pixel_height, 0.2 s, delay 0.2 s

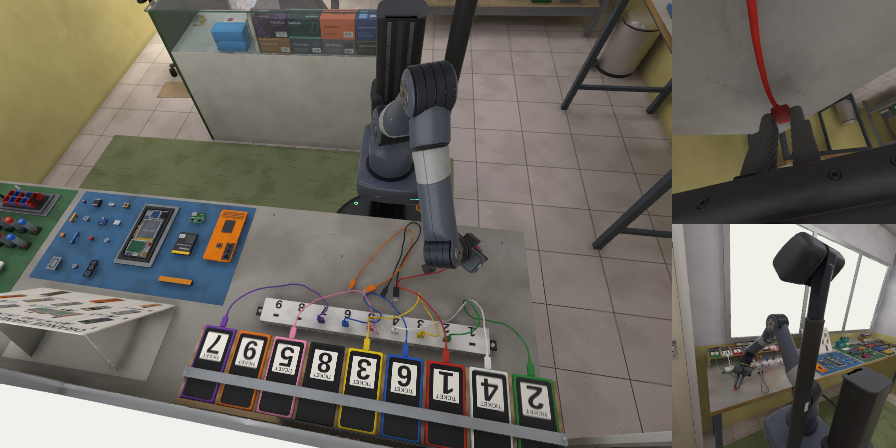R 300 872 458, 56 73 40, -60 2 80, 15. Base. Camera 908, -7 84 54, 100 8 0

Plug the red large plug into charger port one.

R483237112458496517485
